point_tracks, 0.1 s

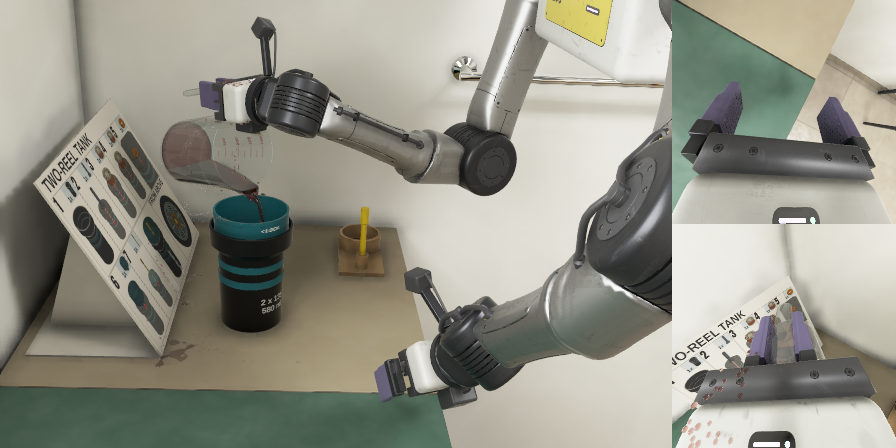R -182 -198 1176, -75 -21 63, 66 -28 70, 22. L 107 188 956, -28 37 88, 93 -11 35, 94. Base. Camera 637, 4 -91 -40
0: (270.1, 100.6, 1.101)
1: (203.8, 94.0, 1.162)
2: (225.1, 89.7, 1.191)
10: (464.3, 353.7, 0.850)
11: (462.7, 368.0, 0.976)
12: (379.8, 384.1, 0.937)
base: (0.000, 0.000, 0.000)

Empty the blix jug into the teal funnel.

0: (270.7, 100.8, 1.101)
1: (209.9, 91.9, 1.168)
2: (220.1, 89.8, 1.182)
10: (464.2, 353.5, 0.850)
11: (462.6, 367.7, 0.976)
12: (379.7, 383.8, 0.936)
